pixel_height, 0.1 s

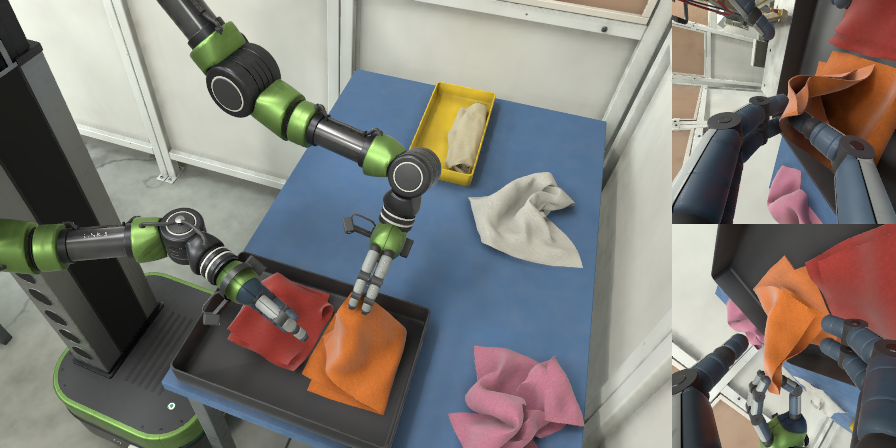R -73 792 461, 70 65 -29, -33 66 67, 66, tips 0 -42 145, 12 41 147, -12 41 147. L 42 765 490, -40 40 -82, 3 90 43, 0, tips 0 12 145, 12 -4 148, -12 -4 147. Base. Camera 892, 0 75 66, 100 0 0

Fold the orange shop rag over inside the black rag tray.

R292325103506508497501t500500500i500500500m500500500 L366300138495500498501t500477487i500520490m500517491 B500500500
